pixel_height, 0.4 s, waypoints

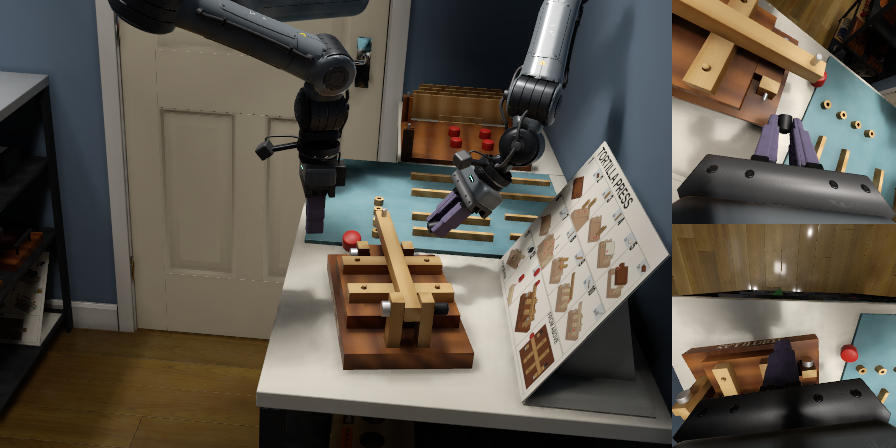R -2 635 1262, 0 100 0, -15 0 99, 0. L 225 668 1357, -61 79 5, -23 -23 95, 19. Base. Camera 759, 2 45 89, 100 -5 0

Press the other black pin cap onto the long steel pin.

R339238080500505500500 L444236080474512512481 B500500500
